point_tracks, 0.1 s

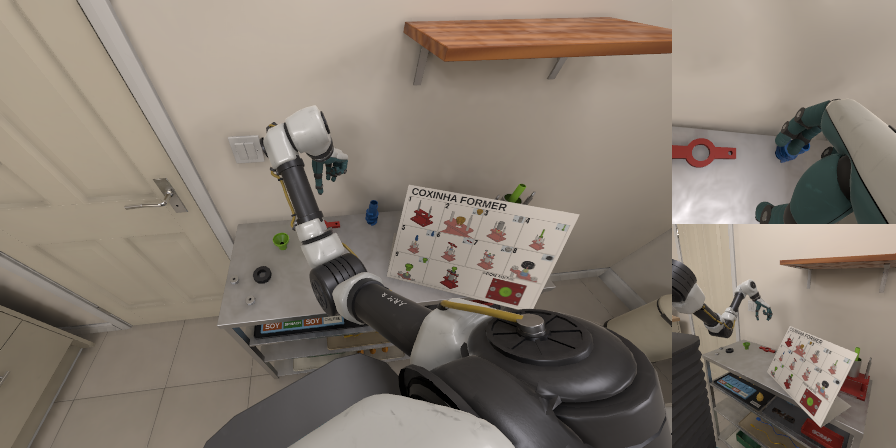R -28 -117 684, -1 72 69, 38 -64 67, 55, tips 15 11 124, 24 82 126, 7 81 125, -10 40 66, -21 39 59. Base. Head -27 48. Camera 698, 0 -67 -74
0: (324.2, 141.5, 0.601)
1: (319.4, 189.1, 0.659)
2: (330.3, 175.2, 0.709)
3: (0.015, 0.011, 0.124)
4: (0.024, 0.082, 0.126)
5: (0.007, 0.081, 0.125)
6: (-0.010, 0.040, 0.066)
7: (-0.021, 0.039, 0.059)
base: (0.000, 0.000, 0.000)
head: (-0.471, 0.838)

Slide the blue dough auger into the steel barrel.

0: (329.1, 143.3, 0.612)
1: (323.6, 189.8, 0.670)
2: (334.7, 176.1, 0.720)
4: (0.024, 0.082, 0.125)
7: (-0.021, 0.039, 0.060)
